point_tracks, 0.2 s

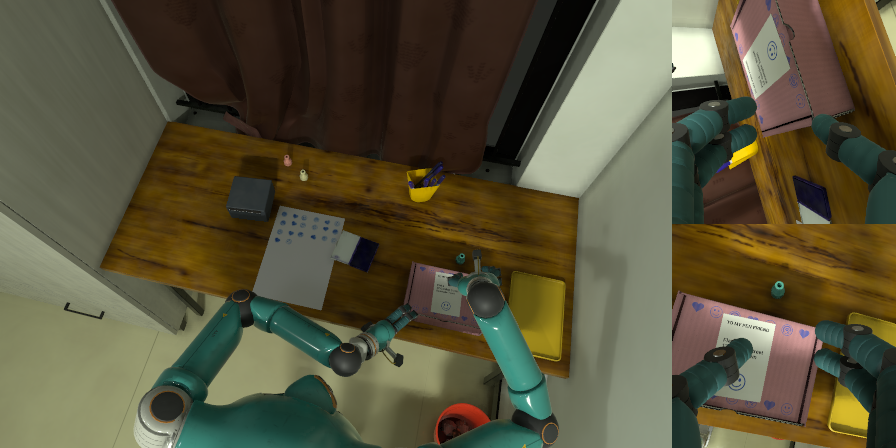R 339 127 1259, 16 -11 98, 98 -11 -17, 45, tips 0 -32 146, 12 30 146, -12 30 146. L 173 242 1287, 65 -24 72, -41 69 60, 40, tips 0 29 145, 12 -28 146, -12 -28 147. Base. Camera 2242, -4 -43 -90
0: (477.8, 285.5, 1.141)
1: (458.6, 275.5, 1.264)
2: (485.5, 273.0, 1.253)
3: (0.000, -0.032, 0.146)
4: (0.012, 0.030, 0.146)
5: (-0.012, 0.030, 0.146)
10: (375.4, 337.8, 1.200)
11: (397.8, 325.4, 1.304)
12: (409.3, 311.6, 1.269)
13: (0.000, 0.029, 0.145)
14: (0.012, -0.028, 0.146)
15: (-0.012, -0.028, 0.147)
base: (0.000, 0.000, 0.000)

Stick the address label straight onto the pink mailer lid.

done
